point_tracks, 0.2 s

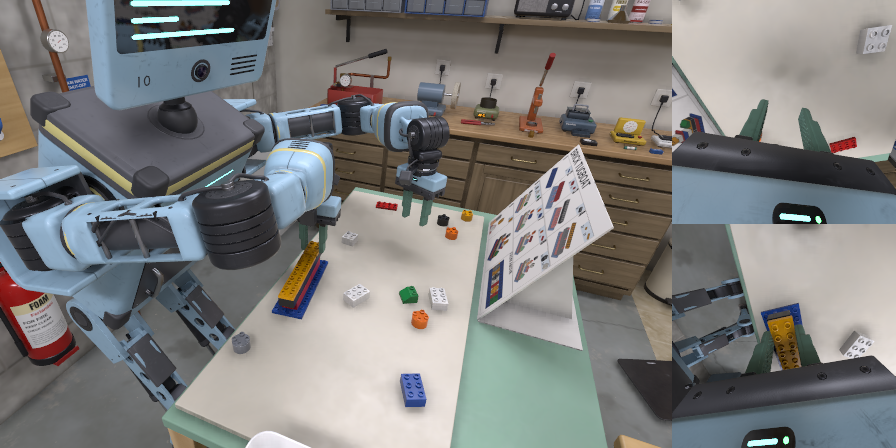R -51 48 876, -3 86 51, 96 16 -21, 31. L 194 -19 950, -3 86 52, -66 -41 64, 44. Base. Camera 571, 3 -85 -52
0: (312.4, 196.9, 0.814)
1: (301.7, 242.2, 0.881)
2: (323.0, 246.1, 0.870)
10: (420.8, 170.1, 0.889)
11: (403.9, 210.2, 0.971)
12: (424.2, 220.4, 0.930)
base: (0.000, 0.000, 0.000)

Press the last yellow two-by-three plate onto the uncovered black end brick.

0: (311.8, 197.6, 0.814)
1: (307.6, 244.0, 0.877)
2: (315.9, 245.5, 0.873)
10: (420.8, 170.1, 0.889)
11: (403.9, 210.3, 0.971)
12: (424.2, 220.5, 0.930)
